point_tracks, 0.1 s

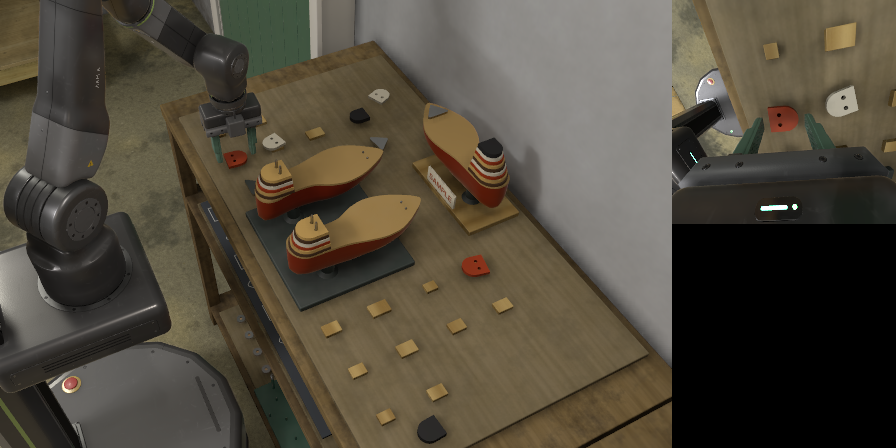R -202 -147 1485, 0 66 75, 93 -28 25, 58. Base. Camera 1919, 0 -66 -76
0: (228.3, 104.0, 1.395)
1: (215.9, 155.3, 1.476)
2: (253.2, 145.5, 1.495)
base: (0.000, 0.000, 0.000)

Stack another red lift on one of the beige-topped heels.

0: (228.9, 108.4, 1.402)
1: (216.5, 159.1, 1.484)
2: (253.6, 149.2, 1.503)
